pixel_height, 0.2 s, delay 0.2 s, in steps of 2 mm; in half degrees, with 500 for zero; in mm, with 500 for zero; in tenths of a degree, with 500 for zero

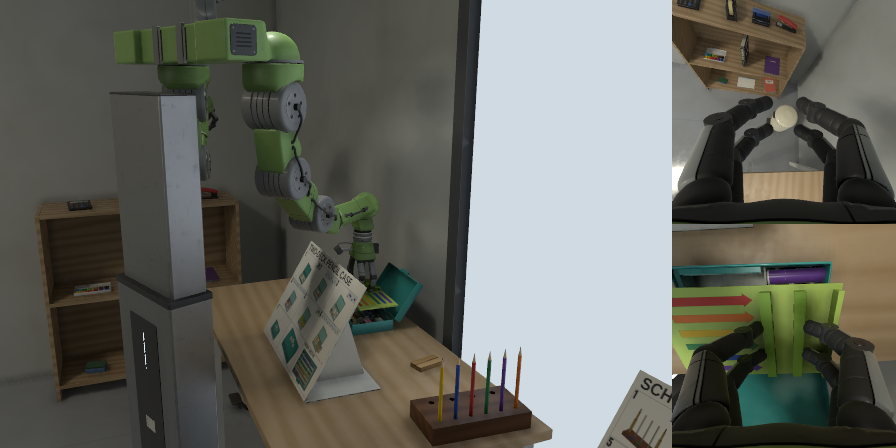R 80 635 1764, -2 100 0, -32 -1 95, 42, tips 19 -29 146, 18 29 146, -18 29 146, -18 -29 146. L -481 168 2155, -11 67 73, 90 -25 36, 25, tips 18 21 147, 18 -20 147, -18 -20 147, -18 20 147. Base. Camera 1489, 0 24 97, 100 0 0

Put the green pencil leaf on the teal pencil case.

R353295411501500502485t500509498i500487497m500488497r500513497 L201124661500500500501t500500500i500500500m500500500r500500500 B500500500
